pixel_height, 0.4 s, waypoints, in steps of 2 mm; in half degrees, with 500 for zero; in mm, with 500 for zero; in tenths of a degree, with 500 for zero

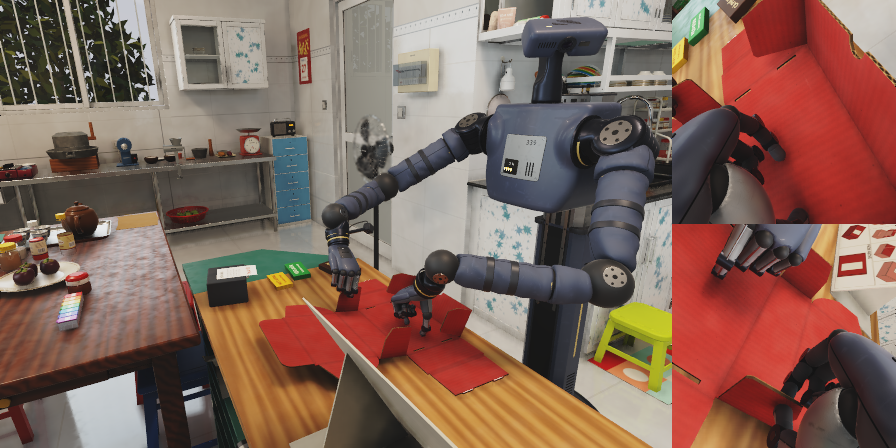R 9 504 992, -16 98 -8, 38 -1 -92, 0, tips 17 37 107, 19 51 107, 6 45 70, -10 40 61, -21 40 55. L 177 546 904, 1 100 -3, 50 -3 -87, 30, tips 14 -16 120, 16 -77 119, 6 -45 62, -10 -43 56, -22 -42 51. Base. Camera 1299, -1 29 96, 100 3 0

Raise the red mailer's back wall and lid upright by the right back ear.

R363291399500500499500t504522485i505481485m500500496r500501497l500501497 L415332367502500500503t501502501i499498501m500500500r500500500l500500500 B500500500
